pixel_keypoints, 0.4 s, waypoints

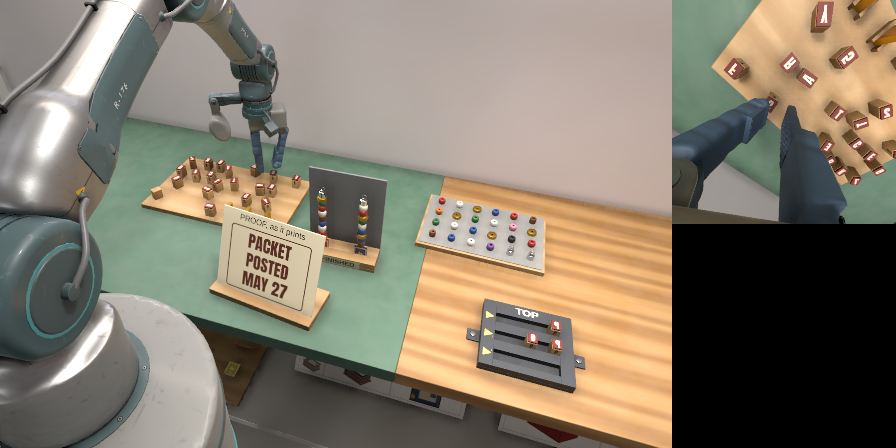R -172 -140 1127, -2 76 65, -98 13 -17, 20. Base. Camera 686, 2 -76 -65

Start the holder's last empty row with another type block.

R416335499427399506414408493 B500500500
